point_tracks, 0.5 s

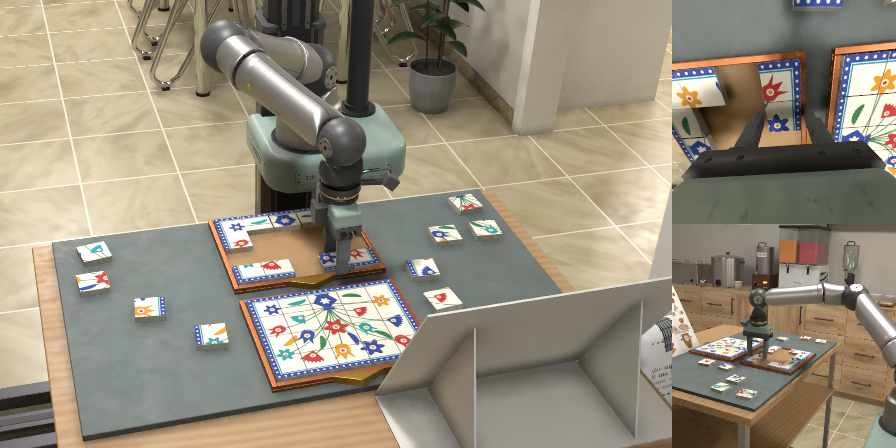R 0 56 1829, -5 84 54, 30 53 -80, 58. Base. Camera 1069, 5 -84 -54
0: (338.3, 195.7, 1.764)
1: (328.2, 243.0, 1.860)
2: (341.8, 268.1, 1.798)
base: (0.000, 0.000, 0.000)

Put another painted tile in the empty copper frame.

0: (364.7, 193.3, 1.736)
1: (360.8, 241.2, 1.834)
2: (359.9, 267.2, 1.768)
